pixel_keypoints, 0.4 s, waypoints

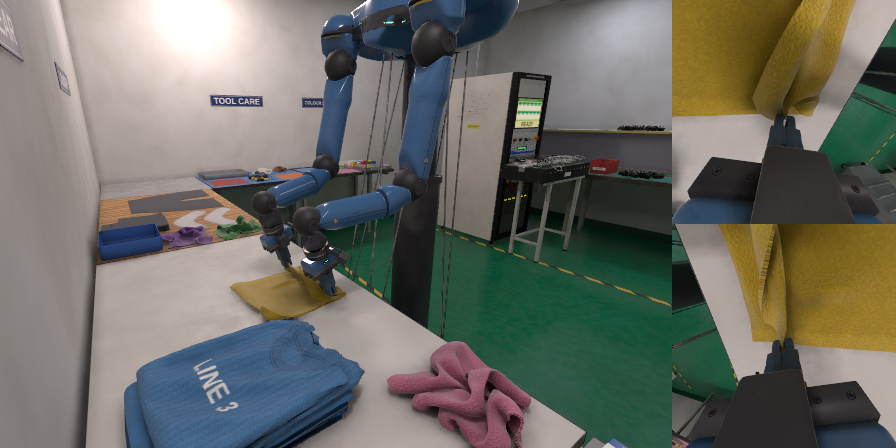R -165 128 1136, 23 85 47, -73 47 -50, 5. L -17 184 953, 24 85 47, 73 -48 50, 4. Base. Camera 1278, -1 -96 -29

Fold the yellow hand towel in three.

R438510501452554499448557503 L482545499497591502489601498 B500500500
